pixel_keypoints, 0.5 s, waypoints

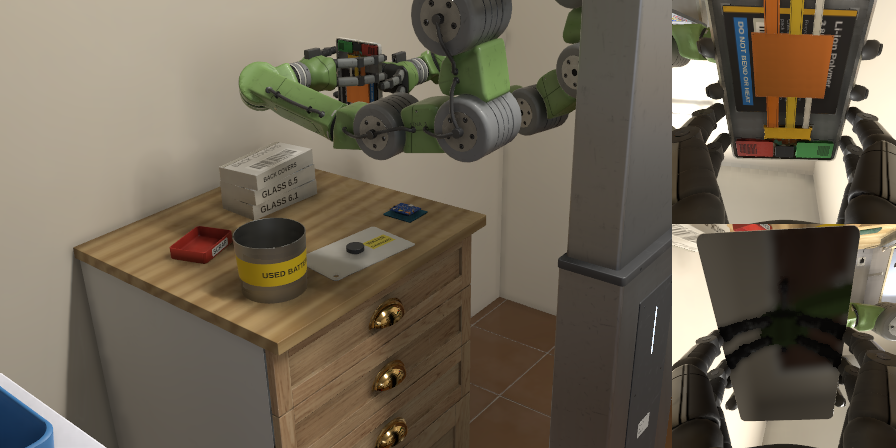R 53 -281 1754, -73 34 -59, 68 24 -69, 119, tips 19 -69 147, 18 66 147, -18 67 147, -18 -68 147. L 43 -331 1723, 74 -29 61, -68 -26 69, 124, tips 18 71 146, 18 -68 146, -18 -68 146, -18 73 147. Base. Camera 1628, -6 -91 -41

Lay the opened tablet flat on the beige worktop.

R563279500504294497545305503t500526504i500451500m500450500r500546502 L476275500499255496540265504t500438498i500585480m500586480r500410482 B500500500
